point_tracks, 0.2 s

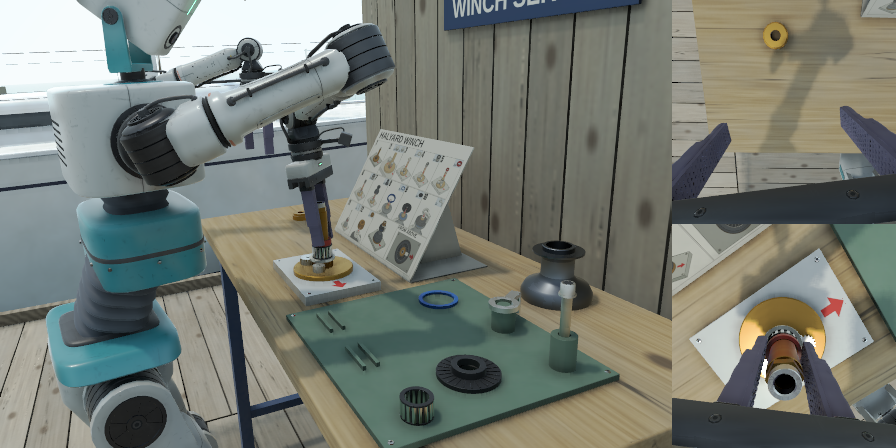R -29 27 1135, 17 96 24, -34 28 -90, 40. L -214 -214 1512, 5 96 28, 51 21 -83, 128. Base. Camera 429, -5 -96 -28
0: (311.0, 179.7, 1.107)
1: (326.4, 231.5, 1.162)
2: (316.0, 240.1, 1.109)
10: (254.0, 102.4, 1.478)
11: (269.0, 149.0, 1.450)
12: (248.0, 143.8, 1.573)
base: (0.000, 0.000, 0.000)

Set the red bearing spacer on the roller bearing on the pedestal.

0: (311.0, 179.7, 1.107)
1: (327.4, 230.6, 1.167)
2: (314.9, 241.0, 1.103)
10: (254.0, 102.4, 1.478)
11: (269.1, 149.0, 1.450)
12: (248.1, 143.8, 1.573)
